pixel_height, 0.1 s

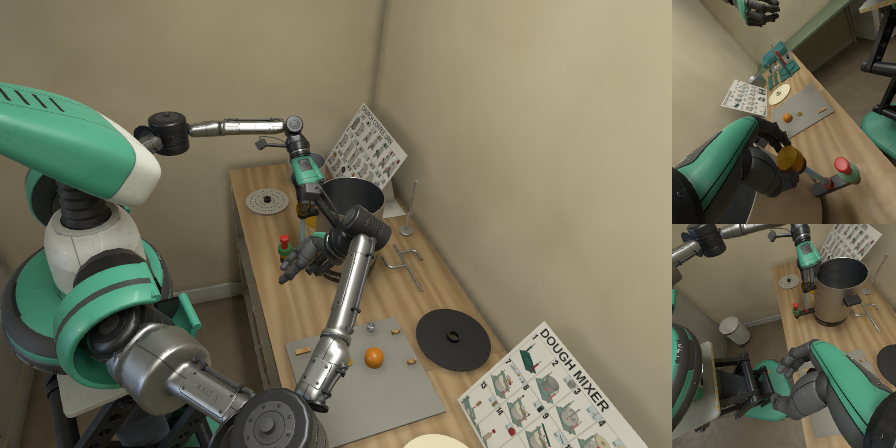R -56 622 598, -67 71 -22, 10 38 92, 29, tips 15 25 124, 24 69 125, 6 69 125, -10 40 66, -21 39 60. L -44 776 1006, 6 99 -15, -39 16 91, 36, tips 16 -22 125, 24 -72 126, 6 -72 125, -10 -43 56, -22 -42 51. Base. Camera 1034, 4 64 77, 100 -6 0

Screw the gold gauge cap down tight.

R286272412500500500501t500499500i500500500m500500500r500500500 L302205259500445500505t501502500i500498500m500499500r500501500l501500500 B500500500
